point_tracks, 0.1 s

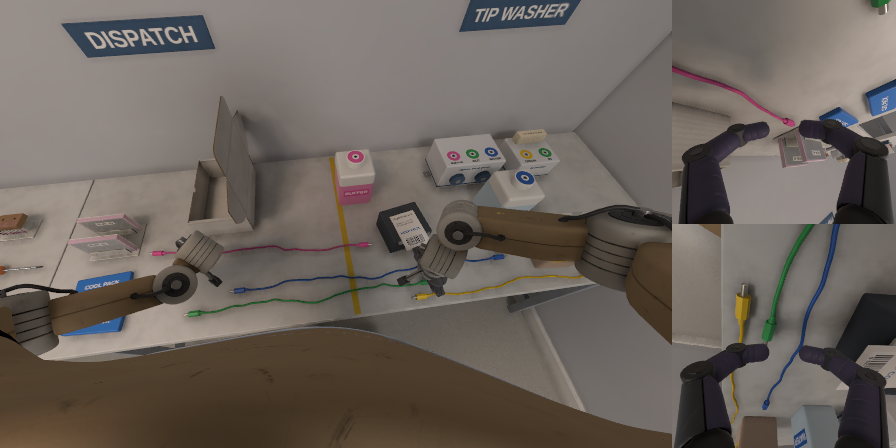R 242 133 699, 18 31 93, -38 -85 36, 29, tips 0 -23 130, 0 22 131. L -405 108 696, -58 22 78, -51 65 -56, 28, tips 0 23 130, 0 -22 130. Base. Head 6 60. Camera 1525, 0 -50 -87
0: (431.6, 265.1, 0.587)
1: (428.8, 280.6, 0.690)
2: (419.7, 264.1, 0.708)
3: (0.000, -0.023, 0.130)
4: (0.000, 0.022, 0.131)
10: (191.1, 257.9, 0.602)
11: (177.1, 269.7, 0.682)
12: (192.0, 256.6, 0.709)
13: (0.000, 0.023, 0.130)
14: (0.000, -0.022, 0.130)
base: (0.000, 0.000, 0.000)
head: (0.099, 1.049)

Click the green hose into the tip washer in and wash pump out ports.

0: (423.4, 271.1, 0.595)
1: (427.3, 284.8, 0.695)
2: (417.9, 268.7, 0.714)
4: (0.000, 0.022, 0.130)
10: (196.8, 269.9, 0.597)
11: (184.5, 285.9, 0.676)
12: (196.0, 270.2, 0.702)
head: (0.099, 1.047)
